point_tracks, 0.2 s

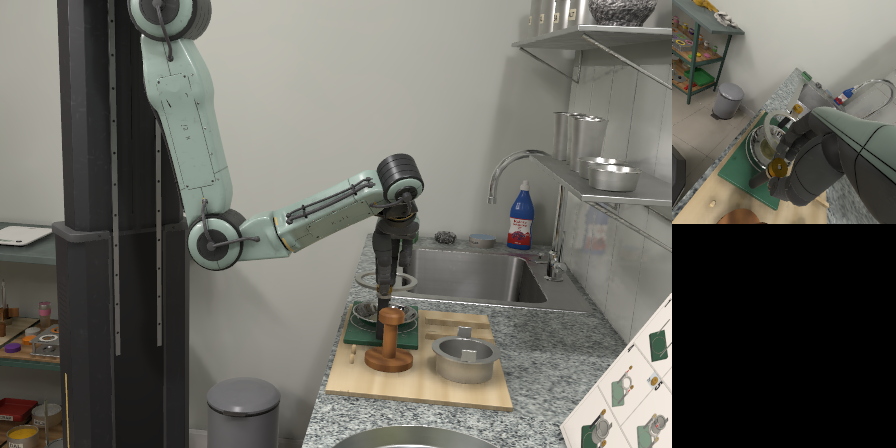R 98 114 1404, -4 97 24, 12 -24 96, 38, tips 20 28 148, 31 85 150, 8 84 150, -14 48 79. Base. Camera 1466, 5 -97 -22
0: (387.6, 221.9, 1.375)
1: (383.4, 285.3, 1.376)
2: (384.9, 276.1, 1.432)
3: (0.020, 0.028, 0.148)
4: (0.031, 0.085, 0.150)
5: (0.008, 0.084, 0.150)
6: (-0.014, 0.048, 0.079)
base: (0.000, 0.000, 0.000)

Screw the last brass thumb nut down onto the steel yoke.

0: (387.9, 221.3, 1.376)
1: (383.8, 284.7, 1.377)
2: (384.0, 275.5, 1.433)
6: (-0.014, 0.048, 0.080)
